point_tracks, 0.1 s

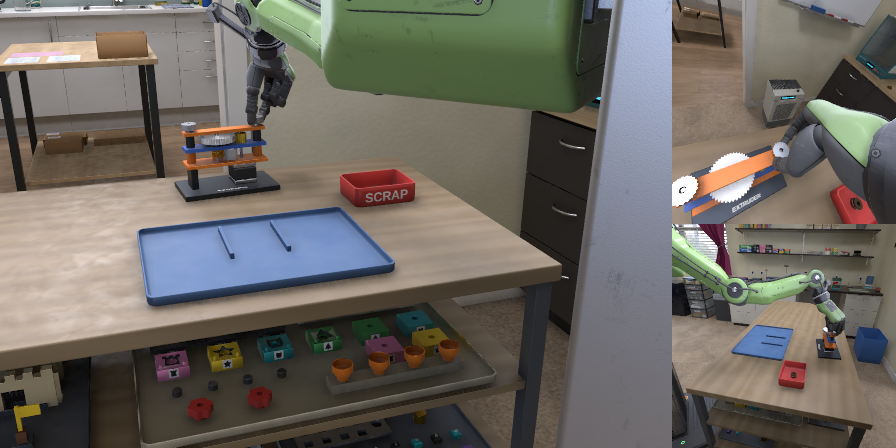R -139 -191 1229, -27 90 34, 36 -23 90, 11, tips 16 30 124, 16 66 125, 6 45 63, -10 42 56. Base. Camera 1245, -1 -93 -36
0: (272.3, 48.3, 1.188)
1: (252.3, 115.9, 1.215)
2: (260.3, 114.4, 1.242)
3: (0.016, 0.030, 0.124)
4: (0.016, 0.066, 0.125)
5: (0.006, 0.045, 0.063)
6: (-0.010, 0.042, 0.056)
base: (0.000, 0.000, 0.000)

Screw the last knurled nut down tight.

0: (283.5, 54.2, 1.175)
1: (254.2, 115.7, 1.220)
2: (261.0, 114.9, 1.237)
3: (0.017, 0.040, 0.121)
4: (0.017, 0.058, 0.123)
